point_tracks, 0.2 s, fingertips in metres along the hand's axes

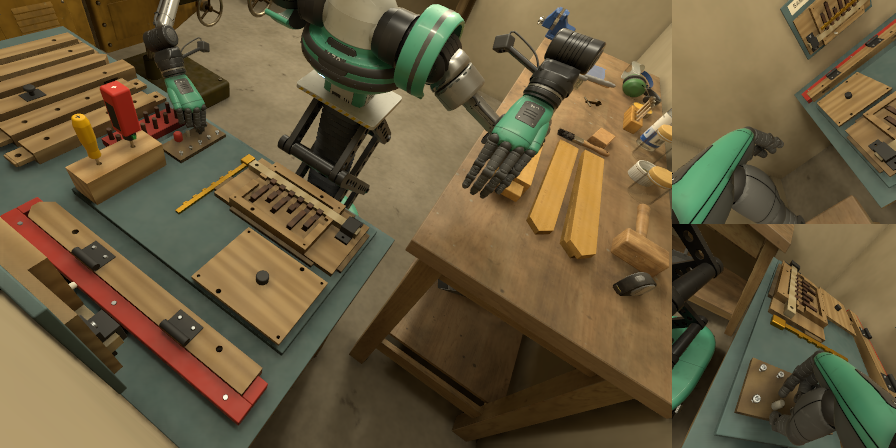R -392 -275 981, -20 60 77, 65 67 -35, 9, tips 15 29 125, 15 64 125, 6 43 74, -10 41 66, -21 39 59. L 266 -103 642, -21 60 77, 54 -58 61, 96, tips 15 12 123, 21 -106 124, 4 -106 125, -13 -107 122, -28 -104 102. Base. Camera 1515, 21 -61 -77
0: (190.6, 86.6, 0.889)
1: (192.9, 122.3, 0.986)
2: (198.2, 128.2, 0.976)
3 thumb: (0.015, 0.029, 0.125)
4 index: (0.015, 0.064, 0.125)
5 middle: (0.006, 0.043, 0.074)
6 ring: (-0.010, 0.041, 0.066)
7 little: (-0.021, 0.039, 0.059)
10: (520.1, 111.6, 0.550)
11: (488.4, 152.7, 0.677)
12: (469.8, 183.1, 0.606)
13 thumb: (0.015, 0.012, 0.123)
14 index: (0.021, -0.106, 0.124)
15 middle: (0.004, -0.106, 0.125)
16 ring: (-0.013, -0.107, 0.122)
17 little: (-0.028, -0.104, 0.102)
base: (0.000, 0.000, 0.000)

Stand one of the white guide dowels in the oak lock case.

0: (190.6, 86.4, 0.889)
1: (193.0, 122.4, 0.986)
2: (198.0, 128.0, 0.976)
3 thumb: (0.015, 0.032, 0.125)
4 index: (0.015, 0.062, 0.125)
5 middle: (0.006, 0.044, 0.074)
6 ring: (-0.010, 0.041, 0.065)
10: (520.4, 111.7, 0.550)
11: (488.6, 152.8, 0.677)
12: (470.0, 183.2, 0.607)
